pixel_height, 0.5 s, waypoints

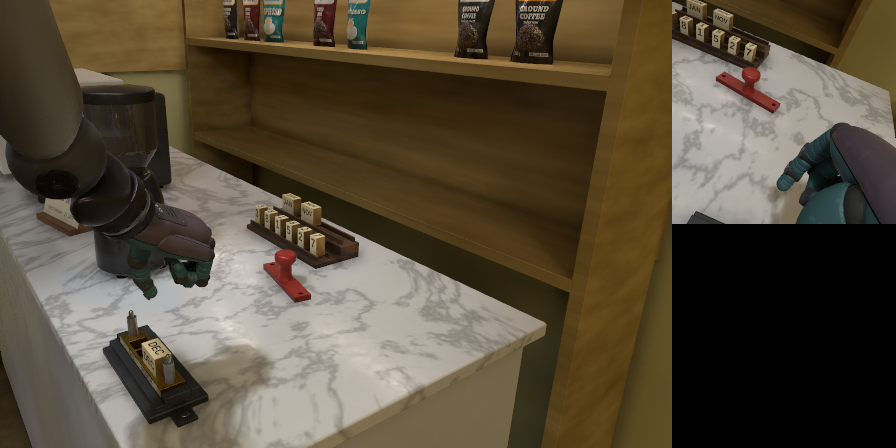R -191 299 601, -19 94 28, 80 -2 60, 18, tips 15 24 124, 16 70 126, 7 43 74, -10 40 66, -22 39 59. Base. Camera 414, 1 34 94, 100 -2 0

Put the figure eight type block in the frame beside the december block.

R227223117498500500499t500500500i500500500m500500500r500500500l500499499 B500500500
